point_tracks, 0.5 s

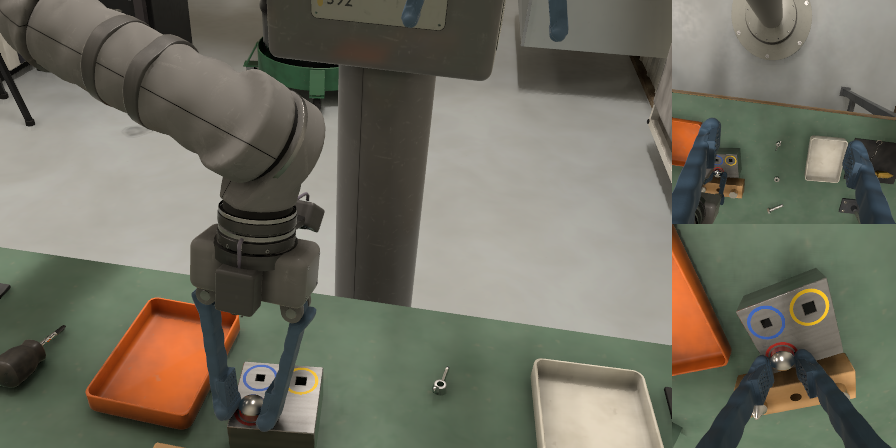R -79 163 600, -9 93 36, 96 17 -22, 23. L 142 -197 639, -2 82 58, 97 15 -18, 124. Camera 538, 1 -82 -58
0: (253.3, 284.6, 0.557)
1: (225.7, 397.9, 0.605)
2: (270.2, 409.0, 0.595)
10: (503.2, -121.1, 0.569)
11: (560.1, 25.0, 0.626)
12: (408.6, 11.2, 0.652)

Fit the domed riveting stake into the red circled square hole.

0: (252.3, 270.3, 0.549)
1: (205.4, 381.5, 0.601)
2: (289.2, 402.0, 0.584)
